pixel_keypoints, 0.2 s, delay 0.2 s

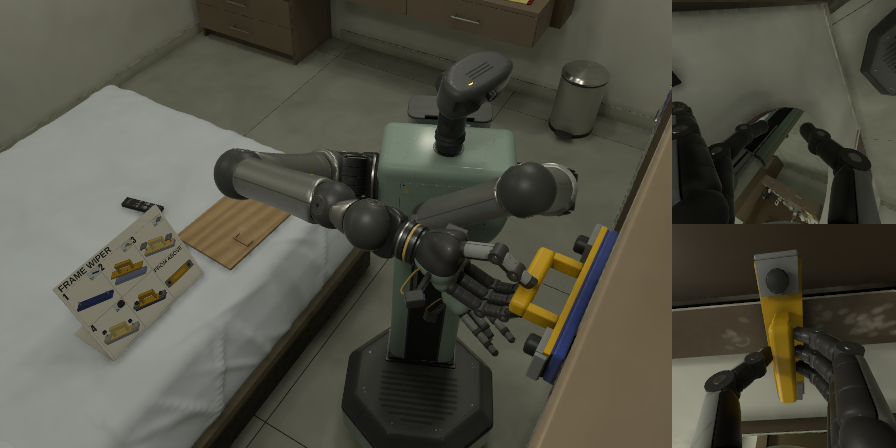R 246 87 812, 85 37 -39, 3 69 72, 20, tips 0 -20 145, 23 18 146, 0 18 146, -23 19 146. L 335 245 1402, 54 77 33, -27 -22 94, 36, tips 0 28 145, 23 -101 131, 0 -26 146, -23 -102 129. Base. Camera 1648, -3 -70 -72

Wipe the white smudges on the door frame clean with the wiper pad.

R608466409699506409696528398t500524489i500488496m500485495r500487496 L619600500637649502651665498t500500500i500498498m500500500r500500500 B500500500
